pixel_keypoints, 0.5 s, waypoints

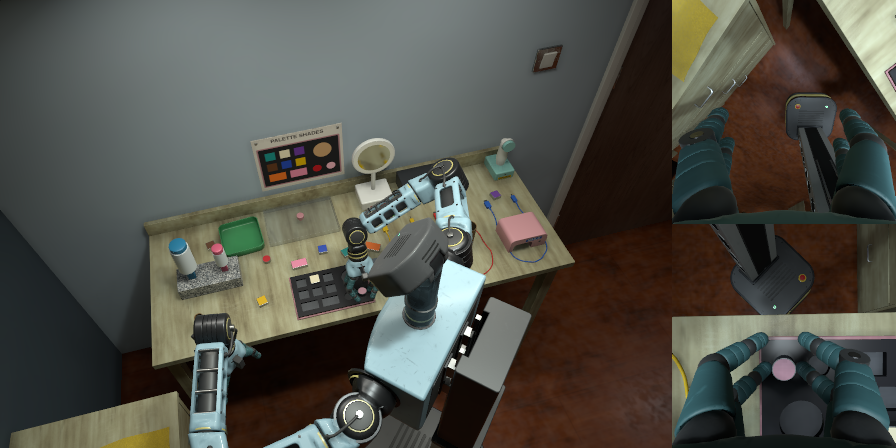R 85 215 1633, 14 87 47, -97 21 -10, 30, tips 19 -24 131, 19 22 131, -19 22 131, -19 -22 131. L -243 359 1264, 6 63 77, 52 -68 52, 112, tips 19 66 131, 19 -66 131, -19 -66 131, -19 66 131. Base. Camera 1440, -5 -63 -78

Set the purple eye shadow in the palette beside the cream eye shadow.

R522548494536594494518600494t500496500i500504500m500504500r500495500 L388688500415688500381756500
